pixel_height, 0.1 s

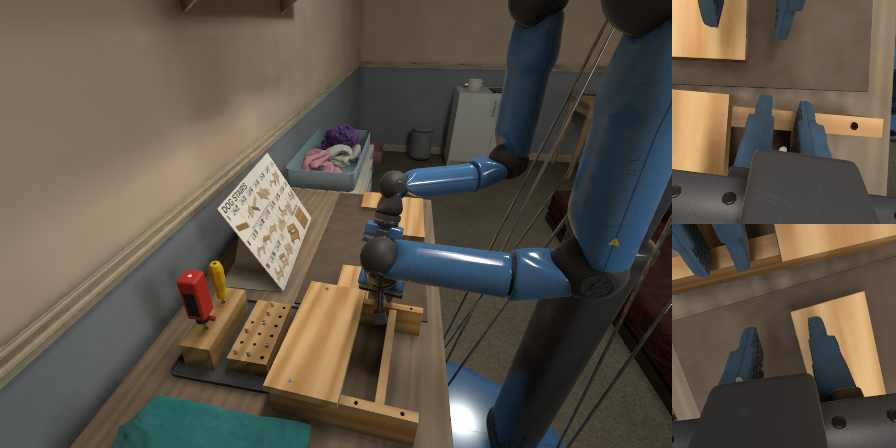R 103 566 699, -19 92 -36, -95 -8 29, 40. L 114 570 614, 15 86 49, 95 2 -32, 20. Base. Camera 681, 0 52 85, 100 0 0

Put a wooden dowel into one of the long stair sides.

R373269114500500500500 L382290120498500498500 B500500500
